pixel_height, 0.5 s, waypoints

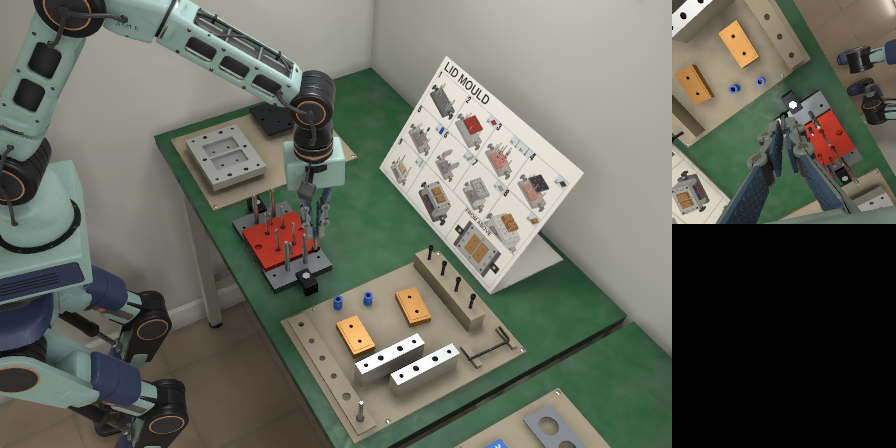R -28 887 820, 0 100 0, -99 0 -16, 6. Base. Camera 1059, 1 73 68, 100 -1 0

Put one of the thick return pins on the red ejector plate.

R300183159501500500494
